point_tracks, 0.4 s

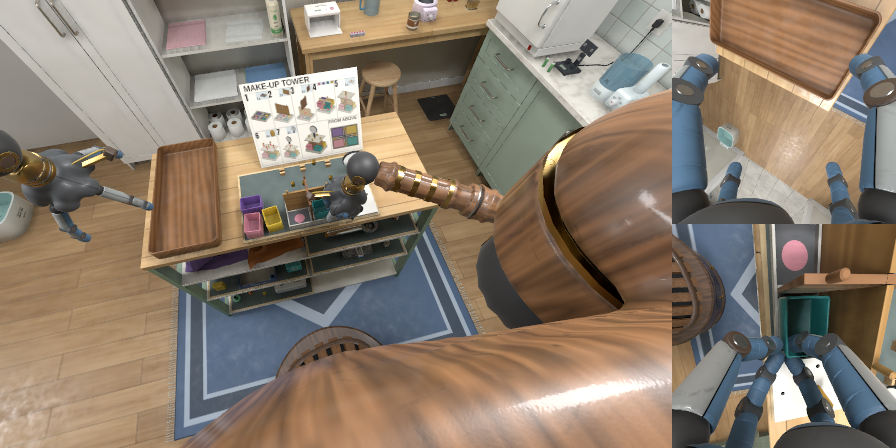R -2 -43 947, -24 33 91, 52 -75 41, 11, tips 0 -16 178, 16 0 179, 0 15 178, -13 0 178. L -585 -73 694, -19 13 97, 96 25 15, 195, tips 0 110 179, 110 0 179, 0 -110 179, -110 0 179. Camera 1729, -1 -48 -88
0: (344.0, 195.3, 0.837)
1: (332.1, 213.7, 0.940)
2: (336.8, 207.1, 0.953)
3: (0.000, -0.016, 0.178)
4: (0.016, 0.000, 0.179)
5: (0.000, 0.015, 0.178)
6: (-0.013, 0.000, 0.178)
10: (62.7, 180.1, 0.577)
11: (145.4, 204.8, 0.710)
12: (51.5, 181.8, 0.678)
13: (0.000, 0.110, 0.179)
14: (0.110, 0.000, 0.179)
15: (0.000, -0.110, 0.179)
16: (-0.110, 0.000, 0.179)

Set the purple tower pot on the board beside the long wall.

0: (344.0, 195.3, 0.837)
1: (331.6, 214.3, 0.939)
2: (337.2, 206.5, 0.954)
3: (0.000, -0.017, 0.178)
4: (0.019, 0.000, 0.178)
5: (0.000, 0.018, 0.179)
6: (-0.018, 0.000, 0.178)
10: (62.6, 180.1, 0.577)
11: (145.3, 204.8, 0.710)
12: (51.4, 181.8, 0.678)
